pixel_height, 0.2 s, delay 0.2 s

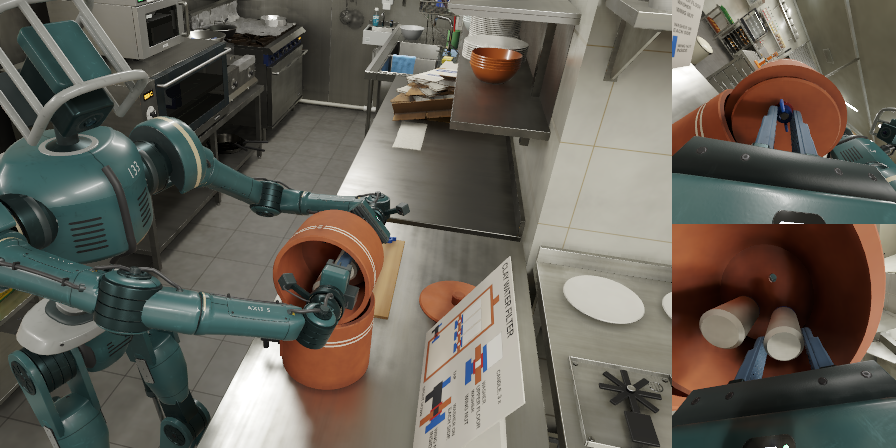R 48 638 899, 27 10 96, 12 -99 7, 49. L 80 651 1023, -28 -10 -96, -63 -73 26, 19. Base. Camera 919, 2 51 86, 100 -4 0

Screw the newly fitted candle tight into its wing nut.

R345268280500501500510 L358240268500500500481
